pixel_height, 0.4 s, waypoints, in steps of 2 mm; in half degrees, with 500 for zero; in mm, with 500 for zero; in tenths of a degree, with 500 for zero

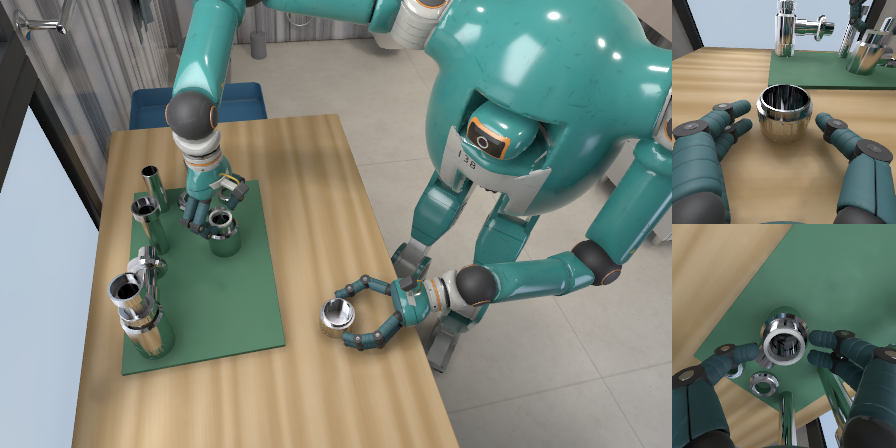R -168 657 536, 6 100 -2, -50 1 -87, 48, tips 0 -33 130, 12 32 131, -12 32 131. L 74 720 377, -95 26 -15, -16 1 99, 71, tips 0 44 145, 12 -44 146, -12 -44 146. Base. Camera 1508, 6 77 63, 100 -7 0

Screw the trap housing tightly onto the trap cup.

R221221421501500508492t500505500i500496500m500496500 L341316392500500500485t500492500i500508500m500508500 B500500500
